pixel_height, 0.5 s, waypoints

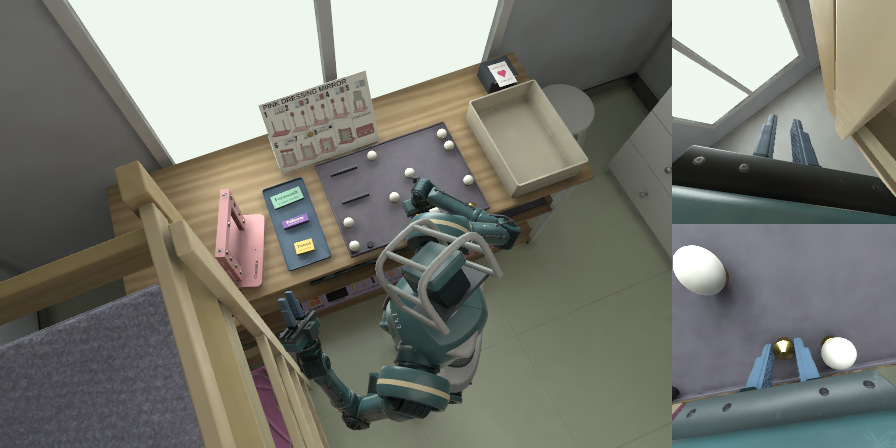R 201 1775 824, 0 100 0, 94 0 34, 28. L -195 1233 354, -30 -69 66, -42 -53 -74, 20. Base. Camera 1800, -5 91 41, 100 6 0

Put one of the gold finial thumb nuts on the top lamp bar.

R415203085500501500473 L286299567 B500500500
